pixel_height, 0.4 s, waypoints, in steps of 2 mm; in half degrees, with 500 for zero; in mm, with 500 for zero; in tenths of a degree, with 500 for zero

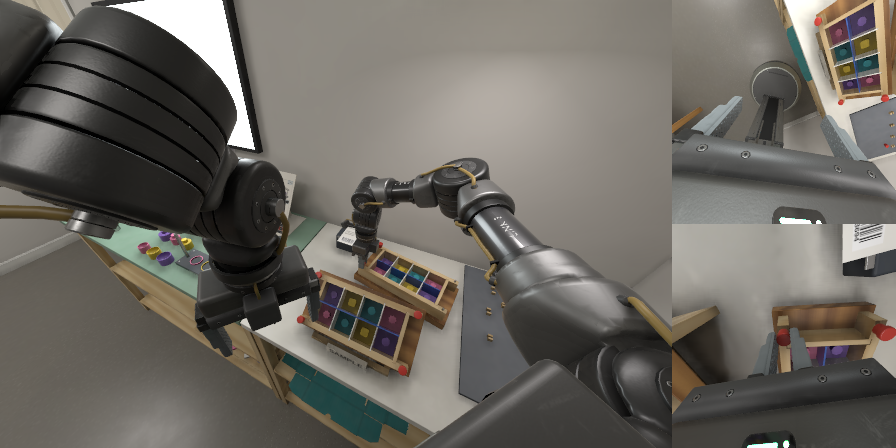R 97 596 558, 0 100 0, 47 0 89, 18. L -90 306 164, 0 100 0, 91 0 40, 110. Base. Camera 1546, 0 60 80, 100 0 0

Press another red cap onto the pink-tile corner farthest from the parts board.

R362264469500500500482 L271326620 B500500500
